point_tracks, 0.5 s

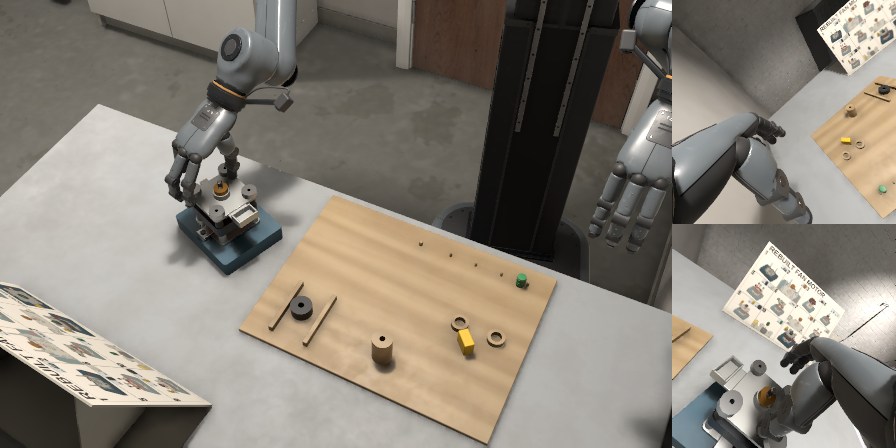R -212 -65 1246, -8 73 68, -67 47 -58, 80, tips 21 -4 123, 28 92 125, 6 93 125, -13 40 67. L 358 -28 947, 3 64 77, 55 -65 52, 96, tips 17 13 122, 29 -106 123, 6 -107 125, -18 -107 121. Base. Camera 1038, -3 -64 -77
0: (203.3, 123.5, 1.164)
1: (228.7, 170.2, 1.275)
2: (182.1, 196.7, 1.217)
3: (0.021, -0.004, 0.123)
4: (0.028, 0.092, 0.125)
5: (0.006, 0.093, 0.125)
6: (-0.013, 0.040, 0.067)
10: (649.6, 130.1, 0.854)
11: (638.1, 171.8, 0.977)
12: (604.8, 231.0, 0.917)
13: (0.017, 0.013, 0.122)
14: (0.029, -0.106, 0.123)
15: (0.006, -0.107, 0.125)
16: (-0.018, -0.107, 0.121)
base: (0.000, 0.000, 0.000)

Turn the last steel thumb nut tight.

0: (193.9, 115.8, 1.176)
1: (218.1, 163.5, 1.285)
2: (174.8, 187.6, 1.231)
3: (0.013, 0.004, 0.123)
10: (647.9, 129.6, 0.854)
11: (636.5, 171.5, 0.976)
12: (603.2, 230.7, 0.916)
